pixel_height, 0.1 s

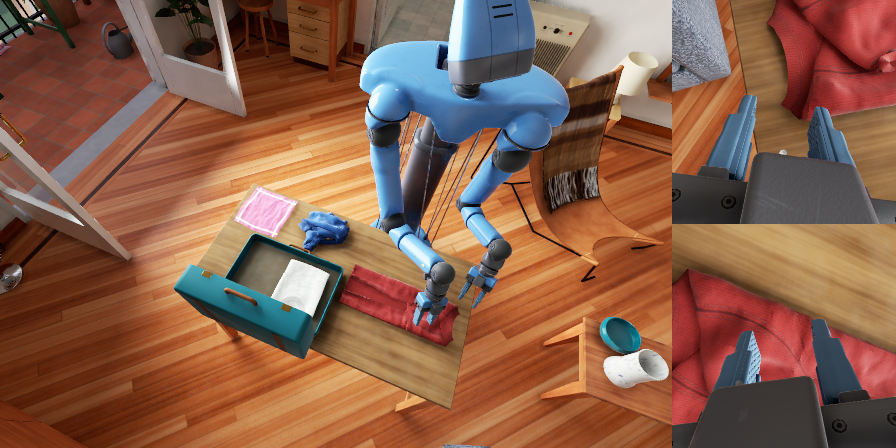R 363 1223 360, -11 90 -41, -97 -19 -16, 45. L 546 1233 441, -35 74 -57, -73 17 67, 45. Base. Camera 1310, 4 85 53, 100 -4 0

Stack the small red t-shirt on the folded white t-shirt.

R426324083501515491500 L465301069504491507500 B500500500
